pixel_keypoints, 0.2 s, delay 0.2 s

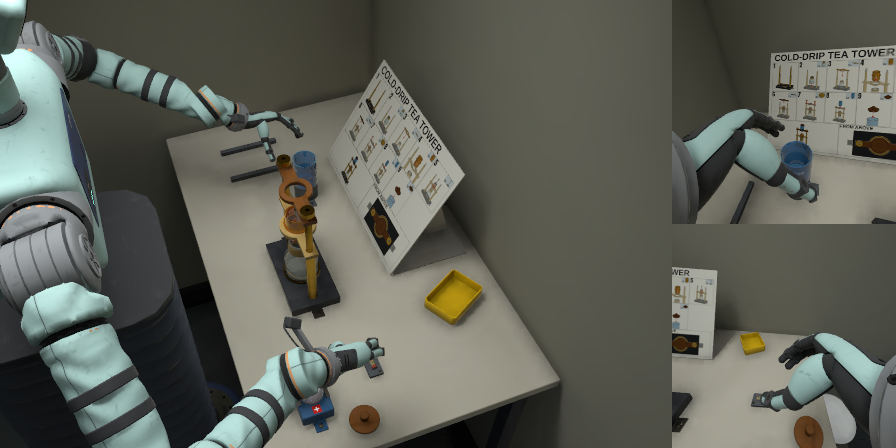R 32 217 1254, 2 0 100, 100 -7 -2, 46, tips 13 10 104, 18 68 105, 3 69 105. L -116 -181 1612, 56 77 31, -60 63 -49, 81, tips 12 9 104, 18 -87 105, 3 -87 105. Base. Camera 2012, -1 -67 -75

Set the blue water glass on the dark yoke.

R512748502501709503541718496t500500500i500500500 L415335528442409522462371527t500500500i500500500m500500500 B500500500
